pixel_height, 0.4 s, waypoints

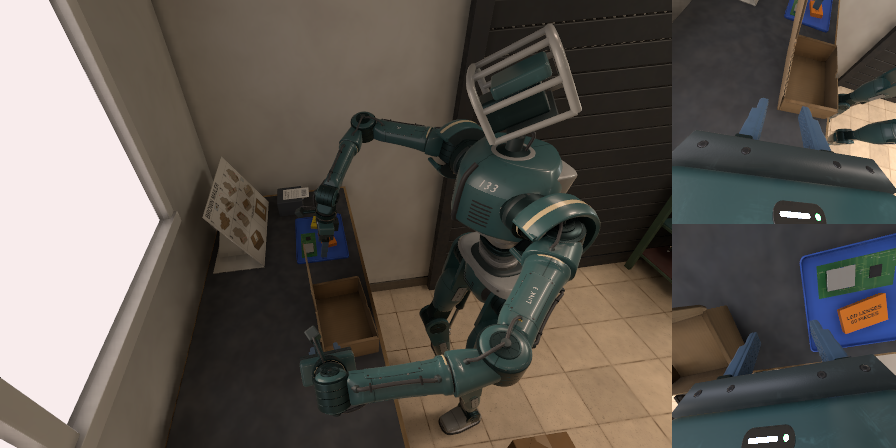R -99 814 870, -15 99 -3, -14 1 99, 70. L -75 745 436, -15 65 75, 98 0 19, 44. Base. Camera 944, -4 64 77, 100 6 0

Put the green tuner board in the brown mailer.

R310235107499505513500 L324350199
